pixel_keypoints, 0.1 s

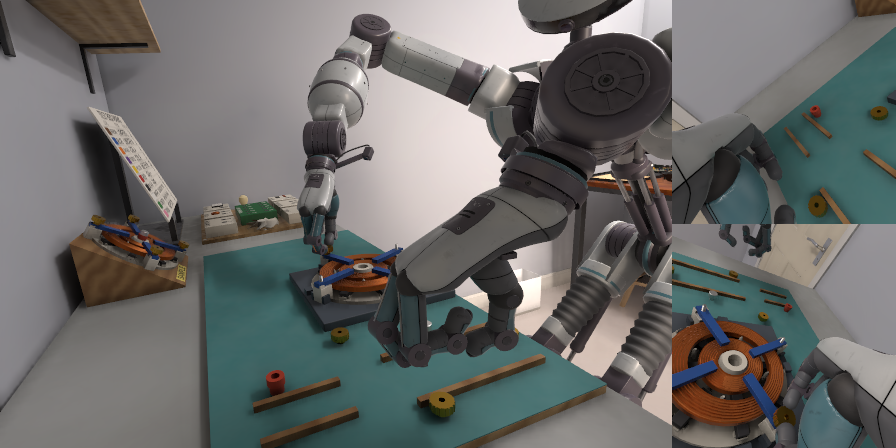R -23 56 782, 10 96 25, -35 27 -90, 8, tips 23 38 133, 26 77 135, 9 55 78. L 108 131 357, 9 96 25, 98 -13 14, 19, tips 24 -31 133, 25 -86 135, 9 -54 93. Base. Camera 313, -9 -97 -25

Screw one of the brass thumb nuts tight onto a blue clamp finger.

R482455502490537496485542507t502513496i502487494m500500500 L608525503631697504589710502t500500501i500500500m500500500 B500500500
